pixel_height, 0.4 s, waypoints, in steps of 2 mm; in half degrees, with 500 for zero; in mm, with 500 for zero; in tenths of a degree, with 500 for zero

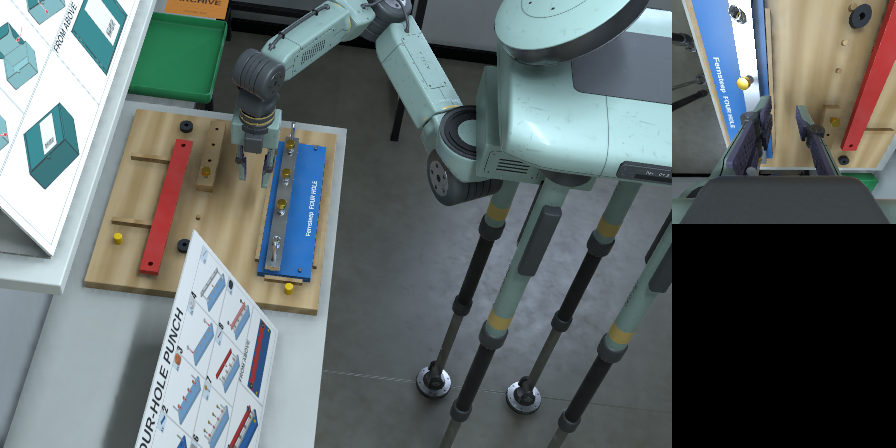R -20 1359 1228, 0 100 0, -100 0 8, 31. Base. Camera 2311, 8 77 63, 100 -10 0

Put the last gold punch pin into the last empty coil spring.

R206150470500500501500 B500500500
